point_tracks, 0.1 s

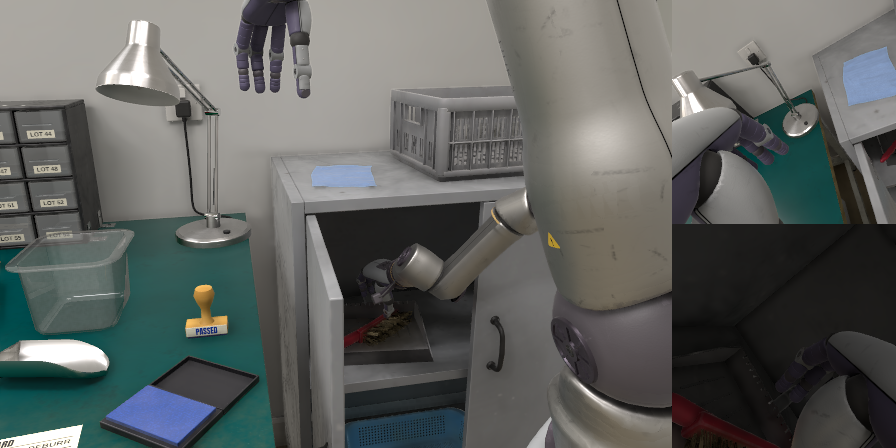R 97 184 1259, 5 73 68, -52 -56 64, 64, tips 17 11 137, 26 92 138, 5 92 138, -15 92 134. L -70 -188 712, 1 95 31, 49 27 -83, 104, tips 17 9 137, 28 -111 138, 5 -112 138, -17 -112 134. Camera 1157, -1 -95 -31
0: (376.3, 266.1, 1.178)
1: (386.2, 312.2, 1.232)
2: (366.0, 289.0, 1.286)
3: (0.017, 0.011, 0.137)
4: (0.026, 0.092, 0.138)
5: (0.005, 0.092, 0.138)
6: (-0.015, 0.092, 0.134)
10: (278.6, -13.8, 0.674)
11: (302.9, 85.6, 0.660)
12: (265.5, 81.4, 0.763)
13: (0.017, 0.009, 0.137)
14: (0.028, -0.111, 0.138)
15: (0.005, -0.112, 0.138)
16: (-0.017, -0.112, 0.134)

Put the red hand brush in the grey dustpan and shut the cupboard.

0: (382.3, 261.1, 1.147)
1: (393.0, 310.0, 1.196)
2: (373.2, 286.6, 1.254)
3: (0.017, 0.010, 0.137)
6: (-0.015, 0.091, 0.134)
10: (274.1, -1.1, 0.672)
11: (293.9, 98.4, 0.667)
12: (267.8, 93.0, 0.755)
13: (0.017, -0.003, 0.137)
14: (0.027, -0.099, 0.138)
15: (0.005, -0.100, 0.138)
16: (-0.016, -0.100, 0.134)
